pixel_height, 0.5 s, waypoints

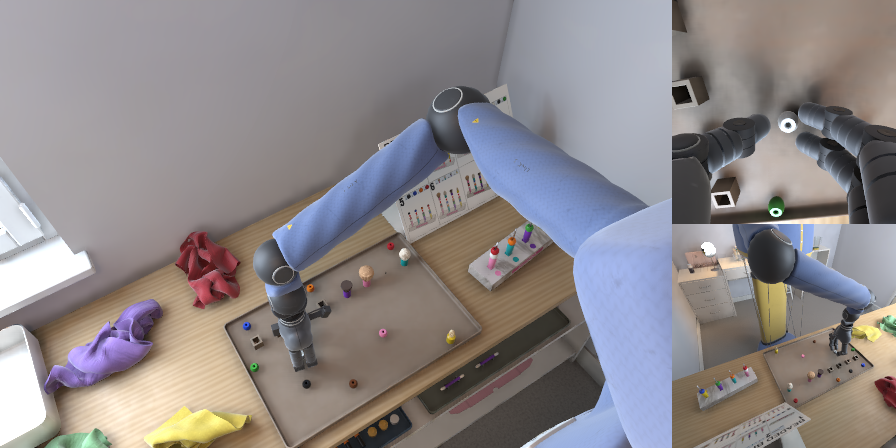R -159 1225 579, -1 100 3, 31 3 -95, 24, tips 0 -24 177, 15 22 178, -15 23 178. Base. Camera 1258, -5 79 61, 100 6 0

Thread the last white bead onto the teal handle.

R300350024500500500491t500505500i500496501m500496501 B500500500
